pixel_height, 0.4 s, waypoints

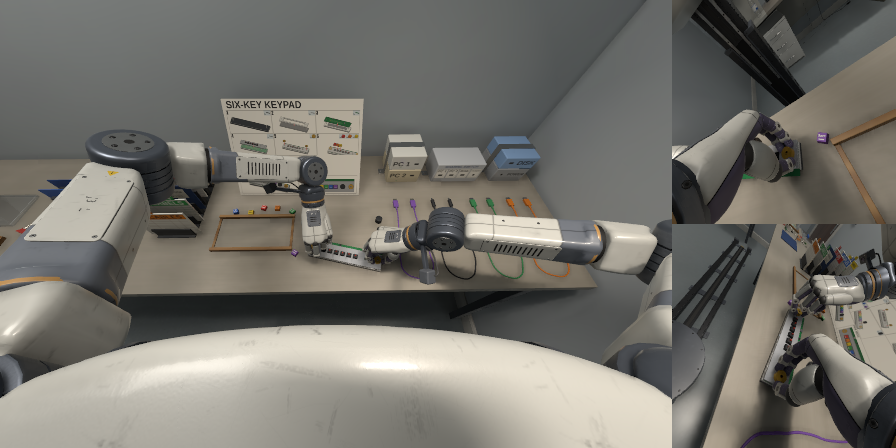R 120 591 250, 0 100 0, -96 0 29, 13, tips 15 32 124, 24 60 125, 6 61 125, -10 40 66, -21 40 59. L -66 590 295, 0 100 0, -12 0 99, 13, tips 15 -32 125, 24 -60 126, 6 -60 125, -10 -40 66, -22 -39 59. Base. Head 0 58. Camera 628, 0 85 53, 100 0 0

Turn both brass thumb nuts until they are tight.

R378259037500529500487t503523492i498490496m499488495r500500496l501500497 L313244037500529501487t503476491i498509496m500509496r500500495l501499497 B500500500 E500500
